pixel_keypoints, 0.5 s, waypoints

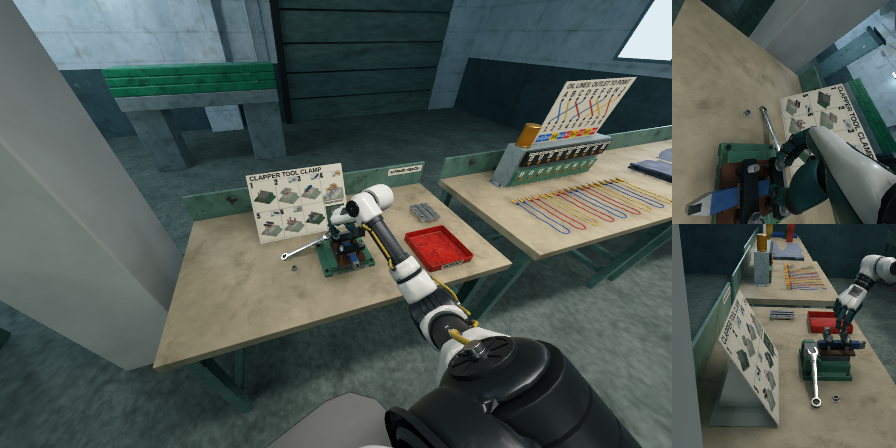R 26 37 786, 9 60 80, -94 -22 27, 34, tips 15 22 125, 24 71 125, 6 71 125, -10 40 66, -21 39 60. Base. Camera 1568, 0 -76 -65

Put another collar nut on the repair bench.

R523485512532520507515513513t500499500i500501500m500500500r500500499l500500500
